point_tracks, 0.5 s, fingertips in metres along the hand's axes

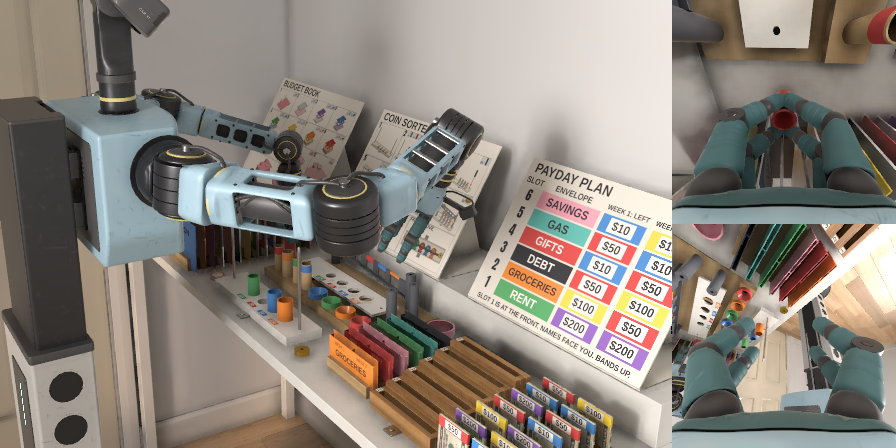R 109 32 1513, -40 81 43, -32 31 -89, 60, tips 19 -38 131, 19 38 131, -19 38 131, -19 -38 131. L -111 29 2083, 0 94 34, -85 17 -50, 0, tips 19 5 130, 19 -6 130, -19 -6 130, -19 6 130. Base. Camera 788, 0 -94 -34
0: (428.6, 184.5, 1.462)
1: (403.3, 234.0, 1.548)
2: (391.6, 249.3, 1.477)
3 thumb: (0.019, -0.038, 0.131)
4 index: (0.019, 0.038, 0.131)
5 middle: (-0.019, 0.038, 0.131)
6 ring: (-0.019, -0.038, 0.131)
10: (288.1, 187.1, 2.042)
11: (285.1, 235.7, 2.078)
12: (292.4, 234.2, 2.088)
13 thumb: (0.019, 0.005, 0.130)
14 index: (0.019, -0.006, 0.130)
15 middle: (-0.019, -0.006, 0.130)
16 ring: (-0.019, 0.006, 0.130)
base: (0.000, 0.000, 0.000)

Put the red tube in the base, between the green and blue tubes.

0: (428.6, 184.5, 1.462)
1: (403.3, 234.0, 1.549)
2: (391.6, 249.4, 1.477)
3 thumb: (0.019, -0.039, 0.131)
10: (285.4, 175.1, 2.004)
11: (282.4, 224.9, 2.039)
12: (289.9, 223.4, 2.049)
13 thumb: (0.019, -0.004, 0.126)
14 index: (0.019, 0.008, 0.123)
15 middle: (-0.019, 0.009, 0.123)
16 ring: (-0.019, -0.009, 0.123)
